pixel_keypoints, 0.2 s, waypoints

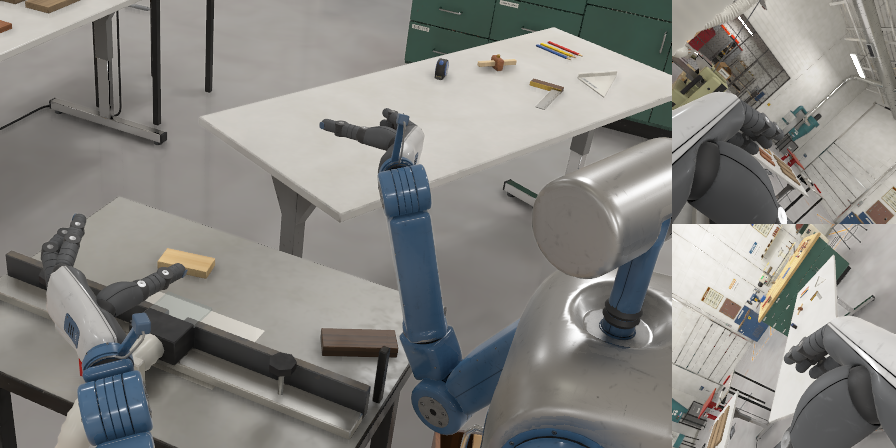R 47 -197 1806, -66 -42 62, 73 -16 67, 136, tips 21 -16 175, 30 148 177, 6 149 178, -18 150 173, -40 147 146. L -308 38 1366, 31 -51 80, 91 41 -9, 136, tips 21 15 175, 30 -148 177, 6 -149 178, -18 -150 173, -40 -147 146. Camera 2075, 9 -85 -52

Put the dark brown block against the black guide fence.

R558379505483370504536345504i500500500 L247608500337570500243505500
